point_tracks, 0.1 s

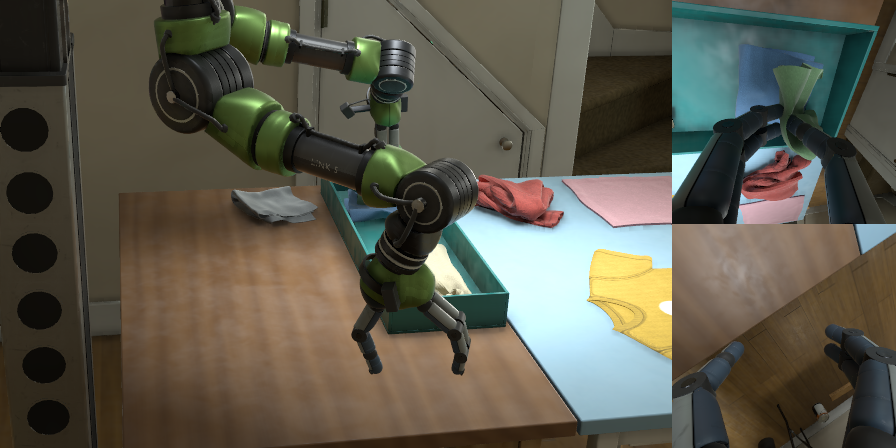R 100 169 1305, 23 87 43, 94 -10 -32, 90, tips 0 -54 146, 12 53 147, -12 53 146. L 91 -123 2013, 0 84 54, -15 -53 83, 0, tips 0 8 145, 12 -8 147, -12 -8 146. Base. Camera 788, 4 -92 -39
0: (395.1, 277.1, 1.253)
1: (373.0, 361.7, 1.323)
2: (458.7, 356.8, 1.288)
3: (0.000, -0.054, 0.146)
4: (0.012, 0.053, 0.147)
5: (-0.012, 0.053, 0.146)
10: (384.1, 101.7, 1.948)
11: (381.8, 156.0, 2.021)
12: (383.8, 161.0, 2.005)
13: (0.000, 0.008, 0.145)
14: (0.012, -0.008, 0.147)
15: (-0.012, -0.008, 0.146)
base: (0.000, 0.000, 0.000)

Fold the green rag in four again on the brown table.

0: (395.2, 277.0, 1.254)
1: (372.9, 361.6, 1.323)
2: (458.8, 356.7, 1.288)
3: (0.000, -0.054, 0.145)
10: (386.7, 111.3, 1.936)
11: (383.6, 164.2, 2.012)
12: (385.5, 169.7, 1.996)
13: (0.000, -0.006, 0.139)
14: (0.012, 0.002, 0.143)
15: (-0.012, 0.002, 0.142)
